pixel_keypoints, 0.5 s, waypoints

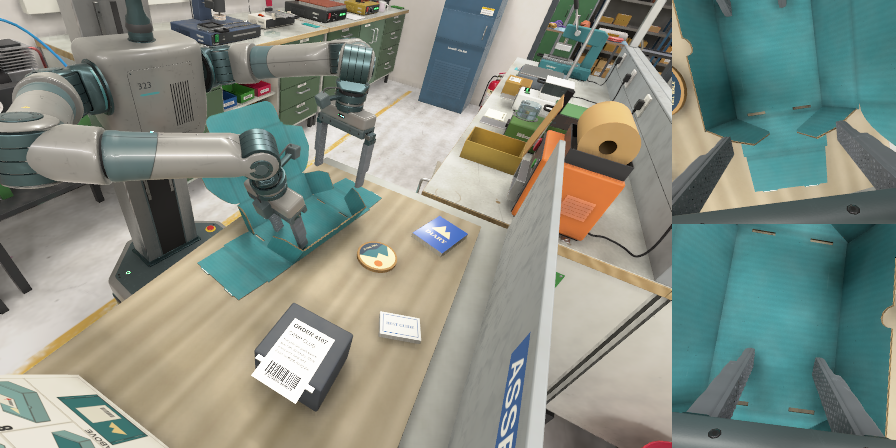R -109 23 819, 11 56 82, 77 48 -43, 70. L 7 -136 887, -14 77 62, -76 -48 43, 123. Base. Camera 584, 12 -76 -64

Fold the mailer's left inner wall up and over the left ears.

R442476514441508510466534514 L508357500481405502524439503 B500500500
